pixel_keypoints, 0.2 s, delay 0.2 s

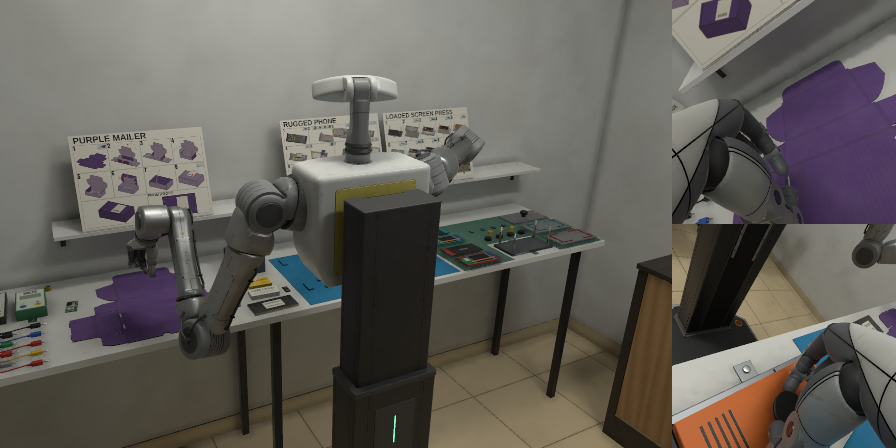R 156 165 2023, -2 93 36, -54 29 -79, 17, tips 16 26 122, 18 73 123, 7 47 74, -11 45 66. L -547 147 1674, -2 94 35, 65 28 -70, 4, tips 17 -36 122, 19 -66 124, 7 -47 81, -11 -43 71. Base. Camera 896, 2 -93 -35

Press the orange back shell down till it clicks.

R545521500547565502540571498t500499500i500501500 L308517500315577498309571501t500500500i500500499m500500500r500500500 B500500500
